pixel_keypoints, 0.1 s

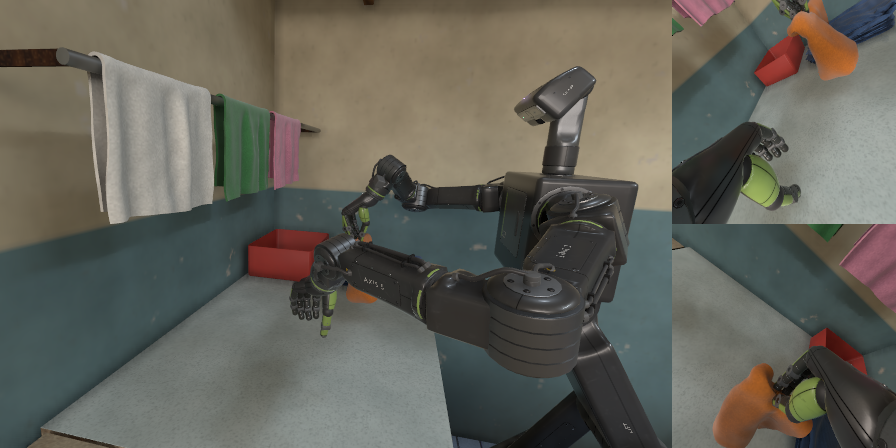R 57 43 974, 4 98 18, -96 -1 28, 3, tips 15 34 125, 22 51 126, 4 52 127, -13 47 122, -28 49 110. L -37 210 716, -7 96 29, 39 29 -87, 49, tips 14 -15 125, 21 -79 125, 4 -79 125, -13 -80 121, -28 -82 109. Base. Camera 487, 4 -98 -21

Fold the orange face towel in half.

R518447503522508504518508501t505539481i497476488m501486491r500500500l500500500 L485568500487657504476632496t500500500i500500500m500499500r500500500l500501500 B500500500
